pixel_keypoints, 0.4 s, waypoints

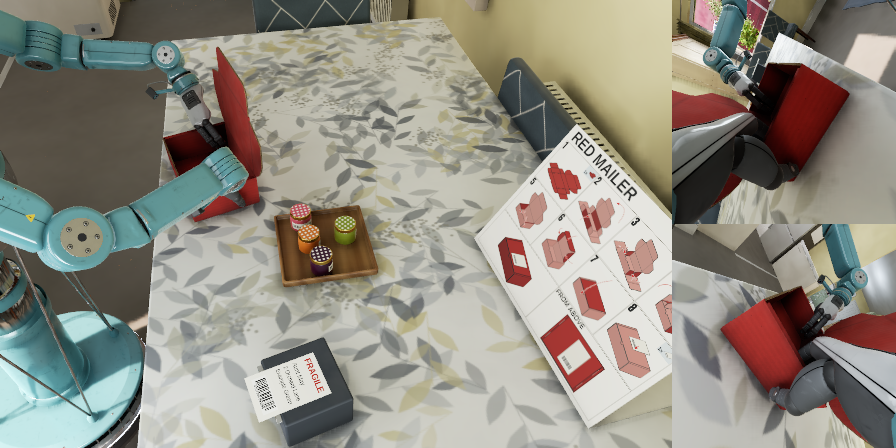R -211 -56 1189, 26 53 81, -44 -68 59, 4, tips 18 38 122, 22 56 123, 4 57 124. L -297 -206 1334, 38 61 69, -37 -58 72, 4, tips 17 -37 123, 21 -56 124, 4 -57 124. Base. Camera 831, -1 -70 -71

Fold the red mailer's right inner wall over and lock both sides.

R381413503405465504403458501t505518492i499490496m501496498 L353323501379376499382381503t507479491i500510496m500503499 B494389580
